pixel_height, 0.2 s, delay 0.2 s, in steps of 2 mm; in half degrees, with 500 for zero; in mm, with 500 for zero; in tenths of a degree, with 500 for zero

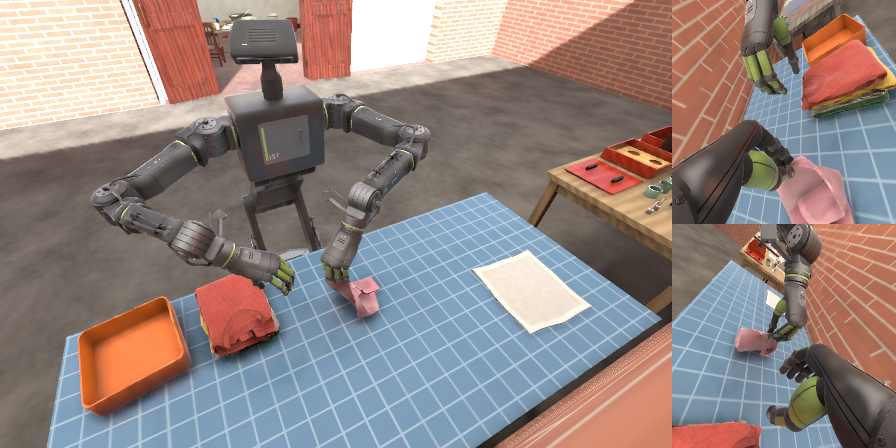R -152 620 458, 16 99 1, 99 -16 6, 50, tips 15 14 124, 21 79 126, 4 79 125, -12 80 121, -28 82 110. L -4 655 517, 0 100 0, 59 -1 81, 1, tips 14 -37 125, 20 -52 126, 3 -54 126, -13 -47 122, -27 -49 109. Base. Camera 1607, 0 68 74, 100 0 0

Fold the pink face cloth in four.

R284281490500498490501t500500500i500500500m500500500r500501500l500500500 L345256500499486500499t506466483i499519491m501511495r500500500l500500500 B500500500
